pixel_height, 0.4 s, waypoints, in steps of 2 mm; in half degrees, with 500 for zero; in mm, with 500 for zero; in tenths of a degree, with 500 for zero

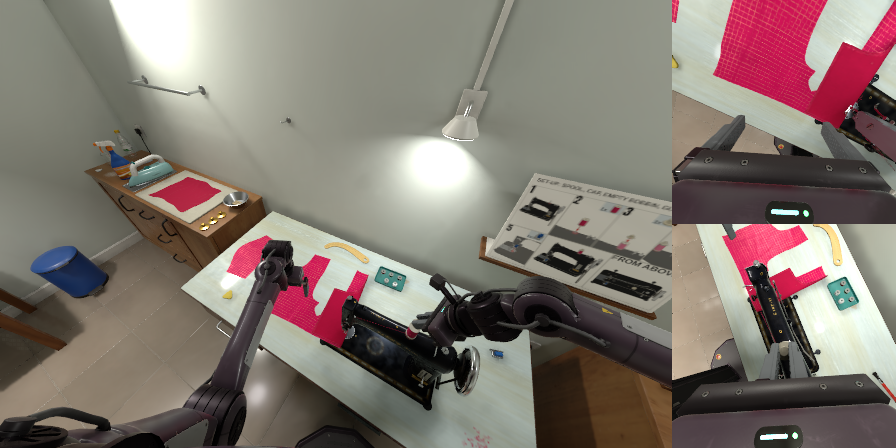R 215 577 249, -32 89 33, 72 -1 70, 12. L -162 696 405, 0 100 0, 99 0 -11, 110. Base. Camera 1661, 0 68 73, 100 0 0

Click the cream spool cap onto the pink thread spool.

R417322534499500500488 L288290483500500500500
